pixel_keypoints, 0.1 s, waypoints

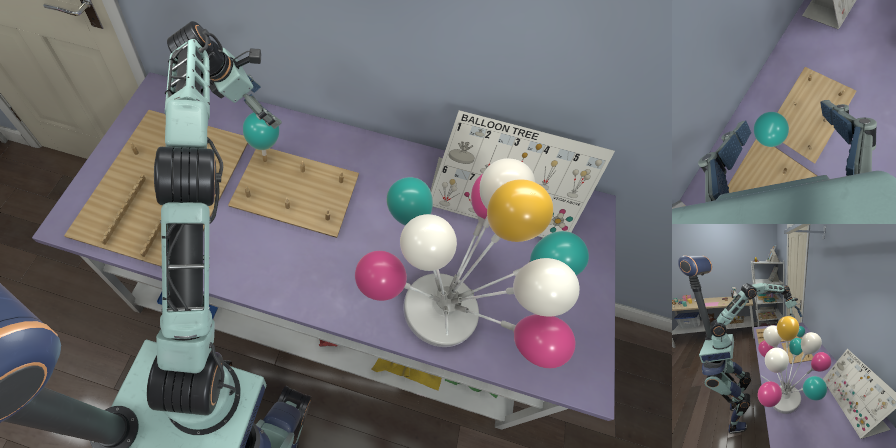R -179 -301 1197, 40 21 89, 46 79 -39, 118. Base. Camera 1225, 5 -49 -87

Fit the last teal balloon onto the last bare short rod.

R401287500418294500440350500 B500506501
